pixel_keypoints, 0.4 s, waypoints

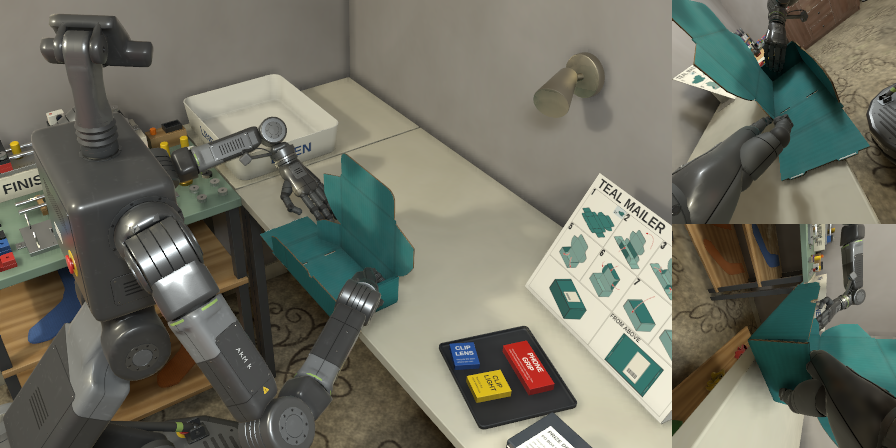R 96 172 1616, 61 34 71, -53 -50 69, 3, tips 13 54 121, 21 72 125, 4 72 125, -13 72 121, -27 72 109. L -87 -22 1904, 7 82 57, -68 -38 63, 43, tips 55 -91 68, 25 -144 97, 4 -153 102, -18 -145 97, -38 -123 85. Base. Camera 1894, -2 -80 -60

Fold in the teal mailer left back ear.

R510602504545627505541621502t510542465i499476492m500485495r501493498l501498500 L453444463442492468462511471t500500500i506501499m500500500r500500500 B500500500
